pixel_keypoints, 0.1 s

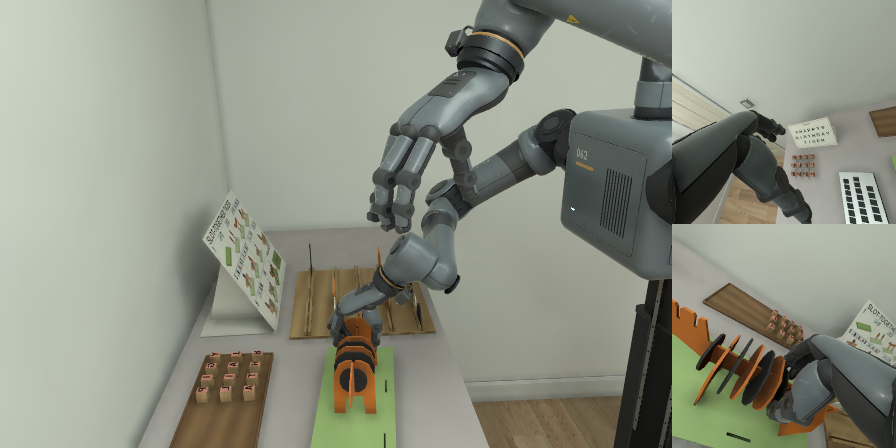R 42 241 1051, 3 94 35, -97 -5 23, 46, tips 17 15 124, 26 78 125, 6 77 125, -15 72 121. L 97 -24 548, 5 94 34, 85 -21 47, 96, tips 17 13 122, 29 -106 123, 6 -107 125, -18 -107 121. Base. Camera 701, -4 -94 -34

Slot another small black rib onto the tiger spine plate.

R519598500535680501505675499t500501500i500499500m500501500r500500500 L592288500
